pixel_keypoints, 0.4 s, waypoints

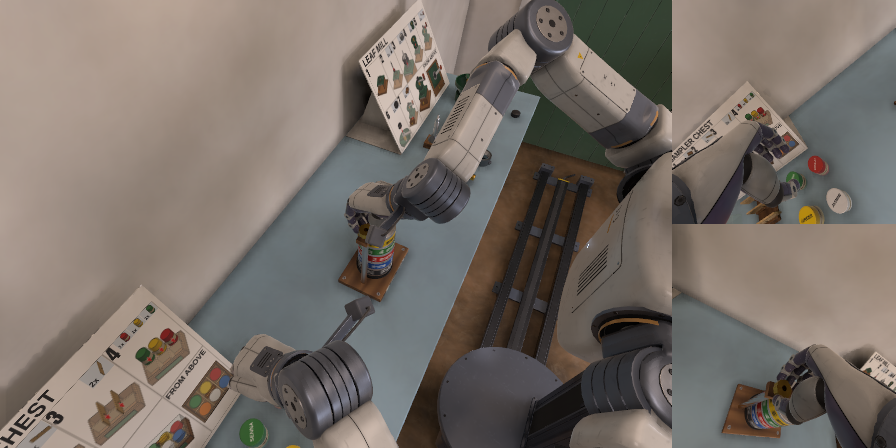R 57 15 739, 2 57 82, -71 -57 41, 19, tips 14 32 124, 21 65 125, 4 66 125, -12 61 122, -28 63 110. L -84 225 576, 3 61 79, 84 41 -35, 41, tips 15 -19 124, 21 -74 125, 4 -75 125, -13 -75 122, -28 -77 110. Base. Camera 1657, -3 -61 -79

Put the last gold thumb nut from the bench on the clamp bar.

R528450505528518505526501503t501499500i500501500m500501500r500501500l500501500 L428678504458738505428706502t500500500i500500500m500500500r500500500l500500500 B500501500
